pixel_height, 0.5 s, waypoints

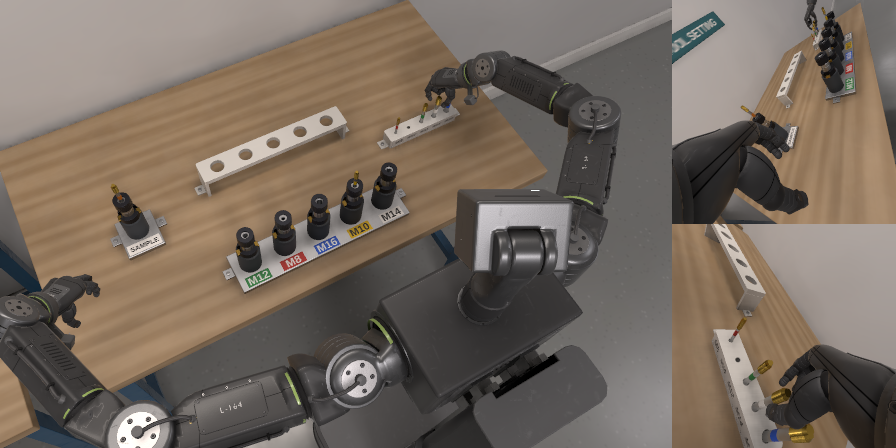R 319 1189 970, 1 100 0, -86 0 52, 15, tips 13 20 105, 13 59 105, 6 36 63, -9 34 56, -18 33 50. L -425 1082 363, 0 100 0, -28 0 -96, 51, tips 13 -8 105, 20 -71 105, 5 -71 106, -8 -34 56, -18 -33 50. Base. Camera 1284, 4 89 45, 100 -5 0

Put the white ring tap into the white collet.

R437100096500500500486t500510500i501491500m500500500r500500500l501500500 L083306202500500500501t500500500i500500500m500500500r500500500l500500499 B500500500
